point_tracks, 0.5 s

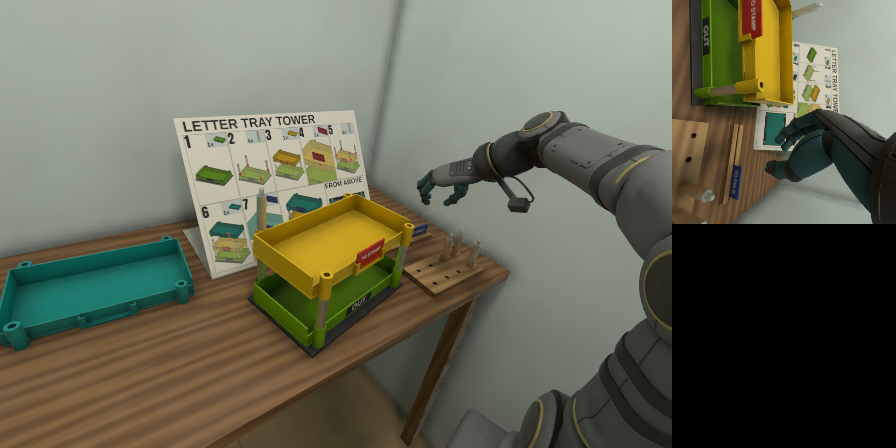R 197 -47 659, -1 46 89, -97 -22 11, 24, tips 12 21 104, 20 58 105, 5 57 105. Camera 450, 12 -85 -51
0: (456.6, 160.3, 0.553)
1: (448.1, 201.3, 0.657)
2: (425.2, 196.4, 0.662)
3: (0.012, 0.021, 0.104)
4: (0.020, 0.058, 0.105)
5: (0.005, 0.057, 0.105)

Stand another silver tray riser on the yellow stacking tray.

0: (471.5, 191.4, 0.613)
1: (466.3, 226.1, 0.713)
2: (444.8, 220.7, 0.722)
3: (0.012, 0.021, 0.105)
4: (0.019, 0.058, 0.105)
